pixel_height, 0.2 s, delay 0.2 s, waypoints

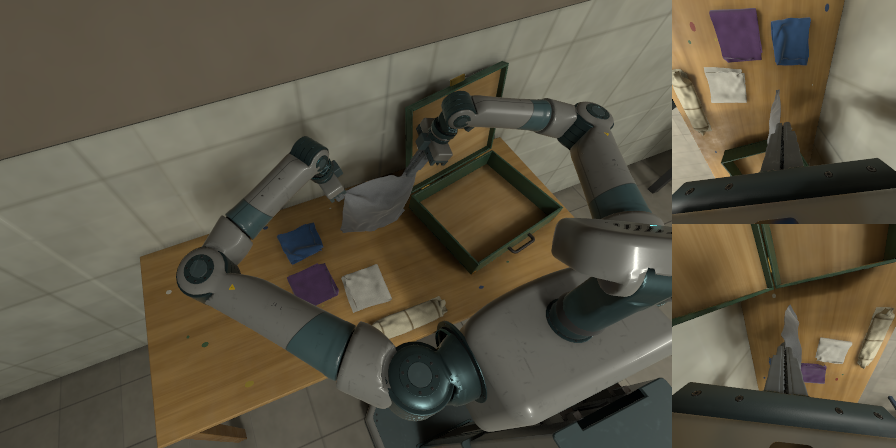R 195 836 721, -32 95 7, 20 14 -97, 2. L -25 835 636, 22 94 27, -50 -12 86, 2. Base. Camera 1168, -3 84 54, 100 4 0

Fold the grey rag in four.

R410171331501500500501 L338194333501500499501 B493541499
